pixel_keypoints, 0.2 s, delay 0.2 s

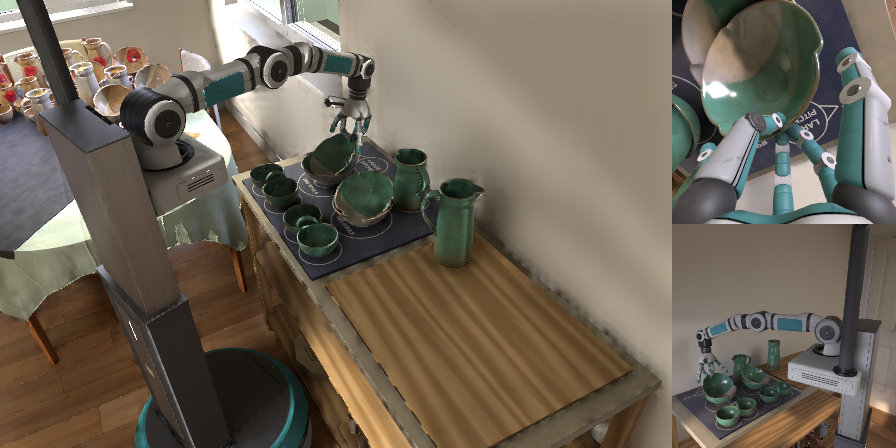R 57 -296 1913, -10 83 54, 86 -20 46, 0, tips 0 -10 147, 89 -29 145, 5 5 145, -6 4 146, -100 -32 140. Base. Camera 1900, -6 -79 -61

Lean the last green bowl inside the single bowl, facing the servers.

R519323501513373501518372501t500499500i501500500m500501500r499500500l500500500 B500500500
